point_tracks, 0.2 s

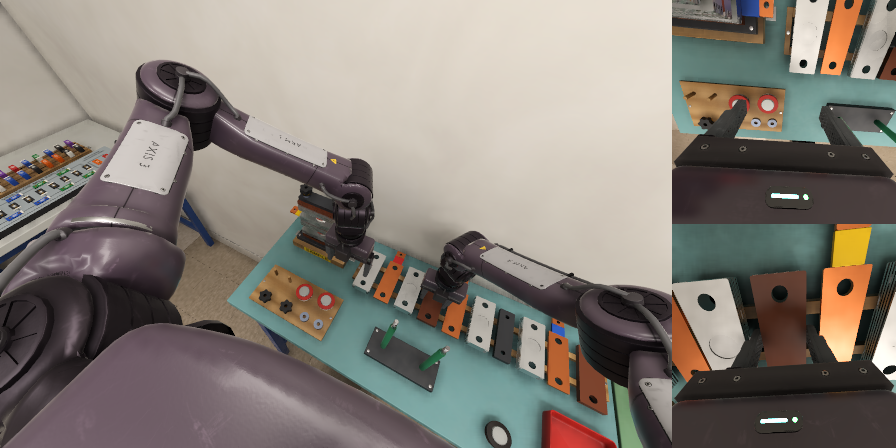R 302 233 782, 0 63 78, 88 37 -30, 55. L 33 106 682, 0 64 77, 87 37 -31, 96. Base. Camera 779, 0 -64 -77
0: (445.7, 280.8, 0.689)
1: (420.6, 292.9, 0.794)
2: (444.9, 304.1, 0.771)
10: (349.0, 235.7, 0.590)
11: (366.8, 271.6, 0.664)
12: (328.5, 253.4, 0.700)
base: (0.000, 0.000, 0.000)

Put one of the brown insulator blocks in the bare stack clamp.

0: (446.0, 280.8, 0.689)
1: (422.5, 293.7, 0.792)
2: (443.5, 303.4, 0.772)
10: (349.0, 235.7, 0.590)
11: (366.8, 271.6, 0.665)
12: (328.5, 253.4, 0.701)
